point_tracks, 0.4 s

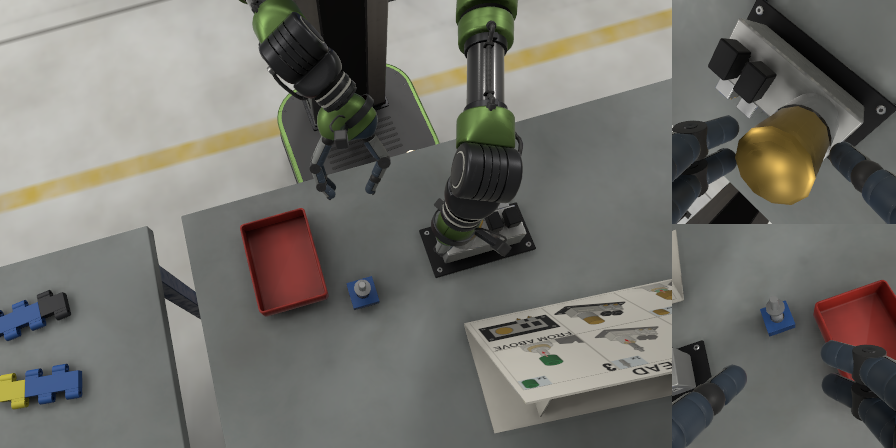R 23 -62 907, 6 85 53, -100 3 6, 47, tips 0 -33 145, 12 32 147, -12 32 147. L 223 -2 952, 32 5 95, -61 77 17, 58, tips 0 38 145, 12 -37 147, -12 -37 147. Base. Camera 1044, -6 -33 -94
0: (345.8, 114.8, 0.843)
1: (369.9, 184.3, 0.905)
2: (328.6, 185.6, 0.909)
3: (0.000, -0.033, 0.145)
4: (0.012, 0.032, 0.147)
5: (-0.012, 0.032, 0.147)
10: (458.0, 218.4, 0.839)
11: (451.3, 239.6, 0.959)
12: (481.1, 204.3, 0.945)
13: (0.000, 0.038, 0.145)
14: (0.012, -0.037, 0.147)
15: (-0.012, -0.037, 0.147)
base: (0.000, 0.000, 0.000)

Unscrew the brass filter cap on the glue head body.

0: (346.0, 114.6, 0.843)
1: (370.1, 184.2, 0.905)
2: (328.5, 185.5, 0.909)
4: (0.012, 0.031, 0.146)
5: (-0.012, 0.031, 0.146)
10: (446.4, 190.1, 0.855)
11: (442.6, 219.1, 0.973)
12: (487.9, 222.5, 0.934)
